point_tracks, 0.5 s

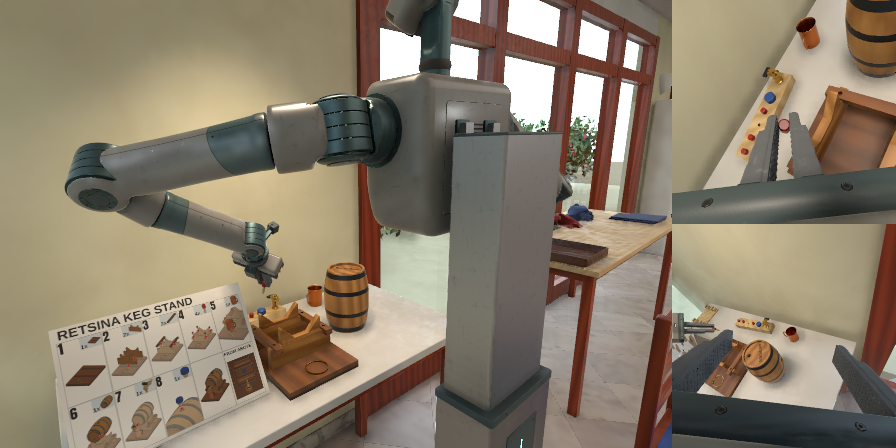R 325 -254 1346, -78 57 26, 44 21 87, 128. L -214 171 1133, -3 51 86, 94 32 -16, 14. Base. Camera 636, -3 -98 -21
0: (455.0, 130.7, 1.315)
1: (420.9, 143.8, 1.282)
2: (430.5, 159.3, 1.411)
10: (258.1, 263.0, 1.030)
11: (269.1, 281.8, 1.130)
12: (258.8, 277.9, 1.135)
base: (0.000, 0.000, 0.000)

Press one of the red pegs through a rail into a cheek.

0: (454.9, 130.6, 1.315)
1: (420.8, 143.7, 1.281)
2: (430.5, 159.2, 1.410)
10: (251.9, 291.4, 0.949)
11: (272.4, 315.5, 1.030)
12: (266.3, 313.9, 1.038)
